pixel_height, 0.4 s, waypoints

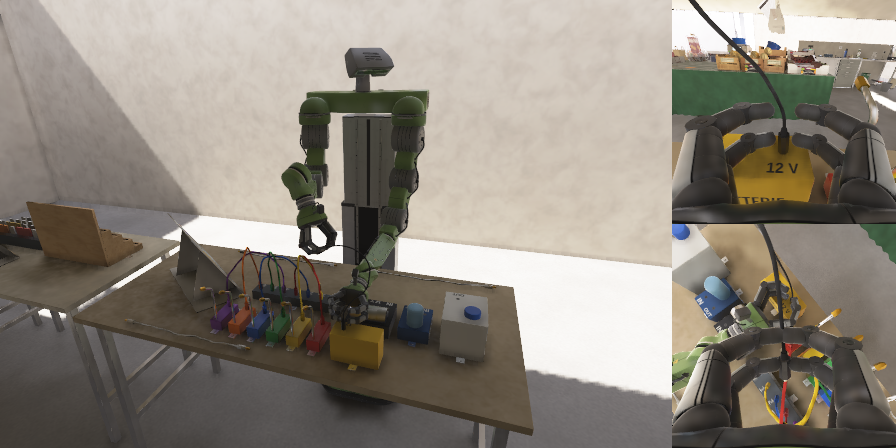R -55 528 1061, 32 84 -44, -82 1 -58, 0, tips 19 -6 129, 18 4 129, -18 12 129, -18 -12 130. L 1 681 943, -32 2 -95, -95 -2 32, 19, tips 19 18 131, 18 -17 131, -18 -17 131, -18 17 131. Base. Camera 827, -1 38 93, 100 3 0

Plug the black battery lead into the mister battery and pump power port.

R323251301499500499500t500516487i500474478m500474481r500526480 L350294177499500501503t500502499i500497500m500497500r500503500 B500500500
